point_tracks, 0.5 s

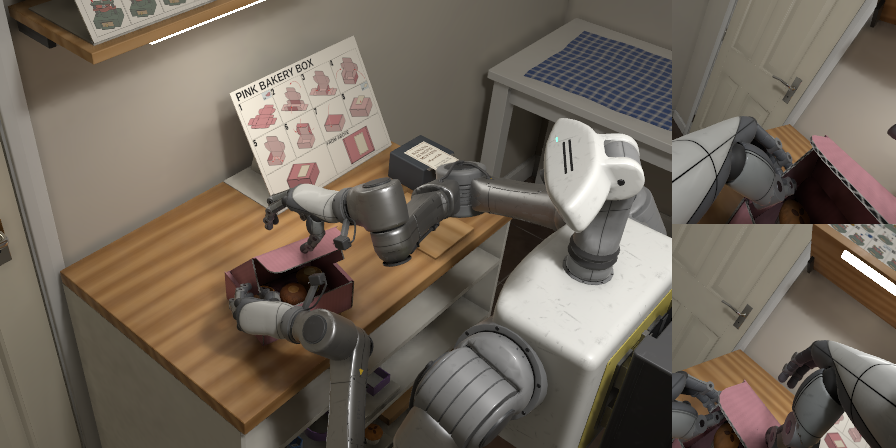R -88 19 1507, -36 56 74, -76 -64 12, 60, tips 12 13 134, 26 88 135, 7 89 135, -11 43 71. L -158 130 1554, -18 -25 95, 98 -9 16, 1, tips 17 -41 134, 26 -59 135, 7 -57 134, -12 -46 61. Base. Camera 2040, 3 -78 -62
0: (309.4, 195.4, 1.418)
1: (303.7, 247.5, 1.503)
2: (271.4, 219.7, 1.512)
3: (0.012, 0.013, 0.134)
4: (0.026, 0.088, 0.135)
5: (0.007, 0.089, 0.135)
6: (-0.011, 0.043, 0.071)
10: (257.6, 313.8, 1.439)
11: (257.6, 290.7, 1.555)
12: (246.4, 291.9, 1.552)
13: (0.017, -0.041, 0.134)
14: (0.026, -0.059, 0.135)
15: (0.007, -0.057, 0.134)
16: (-0.012, -0.046, 0.061)
base: (0.000, 0.000, 0.000)

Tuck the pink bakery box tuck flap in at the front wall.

0: (310.2, 196.7, 1.422)
1: (304.0, 249.0, 1.506)
2: (271.9, 221.0, 1.515)
3: (0.013, 0.013, 0.134)
4: (0.025, 0.089, 0.135)
10: (257.7, 313.7, 1.440)
11: (258.8, 290.6, 1.556)
12: (245.6, 292.0, 1.552)
13: (0.017, -0.038, 0.134)
14: (0.026, -0.061, 0.136)
15: (0.007, -0.060, 0.134)
